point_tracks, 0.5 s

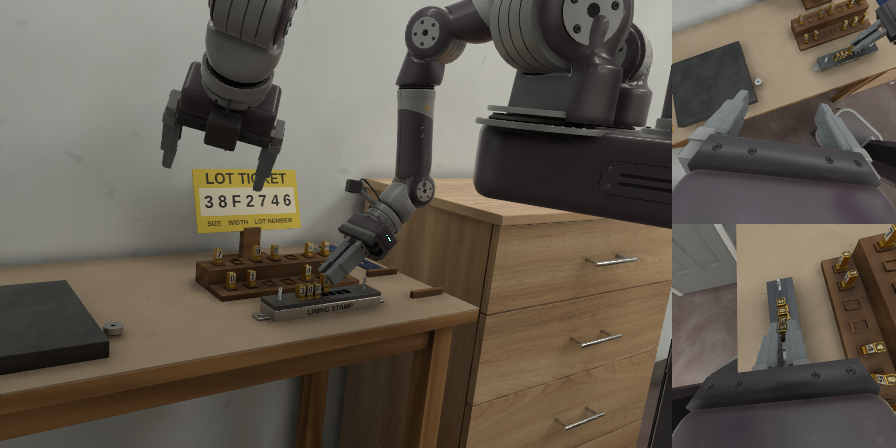R -9 86 1051, -68 67 -29, -57 -23 79, 12. L -139 -68 698, -30 56 77, 95 24 20, 94. Base. Camera 1147, 10 -97 -21
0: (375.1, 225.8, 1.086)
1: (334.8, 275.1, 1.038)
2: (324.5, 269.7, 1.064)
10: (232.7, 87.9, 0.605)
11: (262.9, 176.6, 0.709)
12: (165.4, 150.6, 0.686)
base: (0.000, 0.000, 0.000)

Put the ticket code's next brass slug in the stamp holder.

0: (374.7, 233.8, 1.089)
1: (332.5, 282.1, 1.046)
2: (326.1, 278.6, 1.062)
10: (232.8, 87.8, 0.605)
11: (263.0, 176.5, 0.709)
12: (165.5, 150.6, 0.687)
